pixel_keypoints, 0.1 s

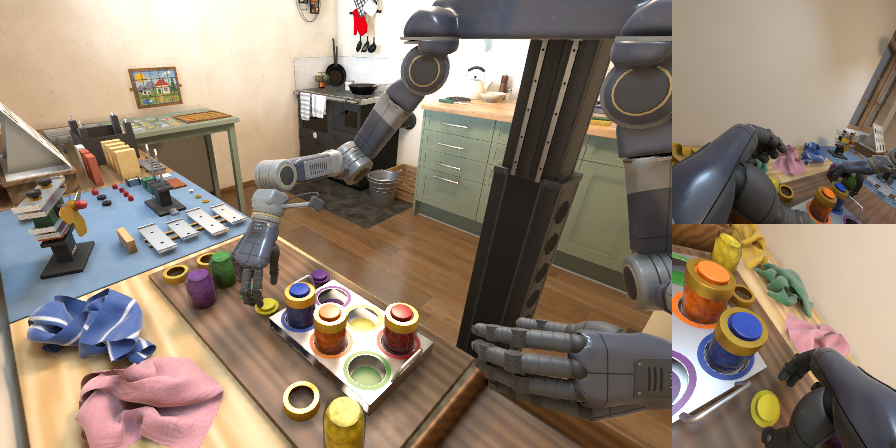R -146 135 725, 0 89 46, -31 43 -84, 59, tips 15 10 124, 24 84 125, 7 84 126, -10 40 66, -22 39 59. L 191 118 389, -60 0 80, 80 4 60, 76, tips 15 -1 125, 21 -92 126, 4 -92 125, -12 -93 122, -28 -94 108. Base. Camera 524, 0 -88 -47

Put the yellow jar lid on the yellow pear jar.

R423528507438585509418622502t500500500i500500500m500500500r500500500l500500500 L812710500692649503645669496t500500500i500500500m500500500r500501500l499501500 B500500500
